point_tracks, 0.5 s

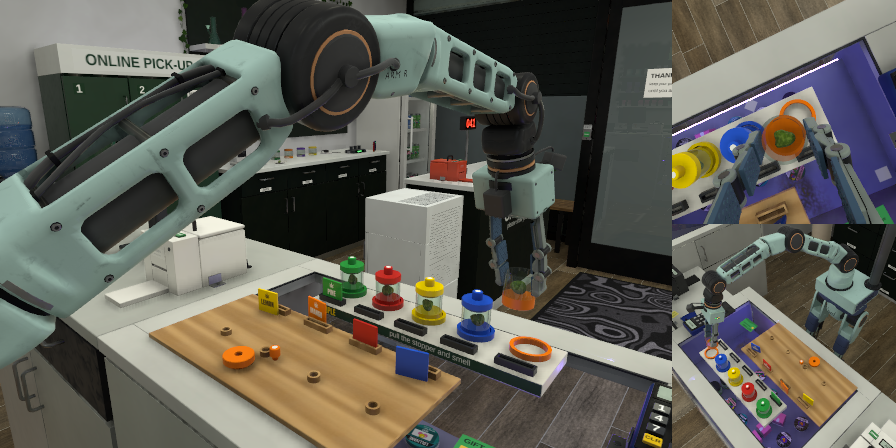R 290 82 726, 23 88 41, 63 19 -76, 48. Base. Camera 420, -1 -97 -25
0: (513.3, 206.8, 0.677)
1: (499.3, 269.3, 0.751)
2: (539.5, 281.0, 0.700)
base: (0.000, 0.000, 0.000)

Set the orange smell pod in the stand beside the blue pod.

0: (527.8, 241.7, 0.682)
1: (515.2, 300.8, 0.755)
2: (552.6, 313.4, 0.707)
